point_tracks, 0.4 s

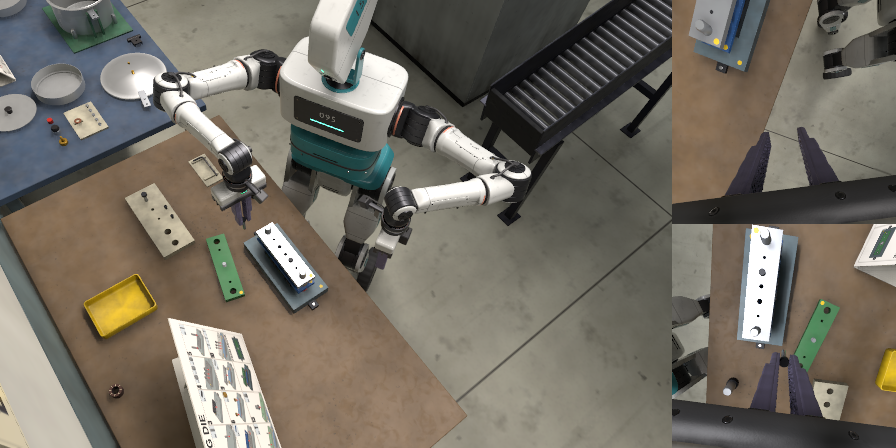R -247 -17 1450, -8 51 86, -80 49 -36, 14. L 127 88 1444, -7 52 85, 40 -77 50, 40. Base. Camera 1453, 7 -51 -86
0: (238.7, 191.4, 1.347)
1: (247.4, 213.7, 1.456)
2: (236.5, 219.7, 1.444)
10: (389.9, 233.4, 1.341)
11: (386.9, 247.1, 1.459)
12: (378.8, 265.2, 1.429)
base: (0.000, 0.000, 0.000)

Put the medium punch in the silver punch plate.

0: (273.1, 206.5, 1.337)
1: (278.1, 228.8, 1.444)
2: (269.7, 233.7, 1.434)
10: (390.0, 233.3, 1.341)
11: (386.9, 247.0, 1.459)
12: (378.8, 265.2, 1.429)
